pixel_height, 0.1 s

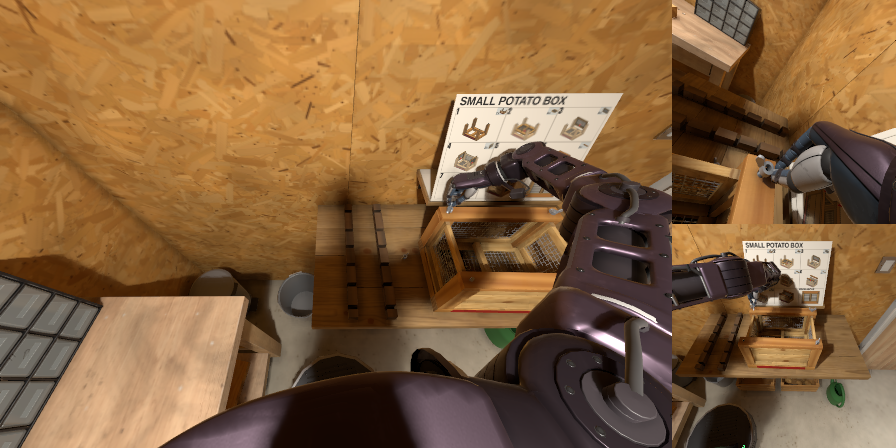R 345 506 437, -7 100 -6, -92 -4 38, 0, tips 12 35 105, 14 46 105, 5 38 53, -8 35 48, -18 34 44. Base. Head -11 54. Camera 754, 0 81 58, 100 0 0

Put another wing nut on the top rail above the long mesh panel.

R451202247t502512496i502488495m500500500r500500500l500500500 B500500500
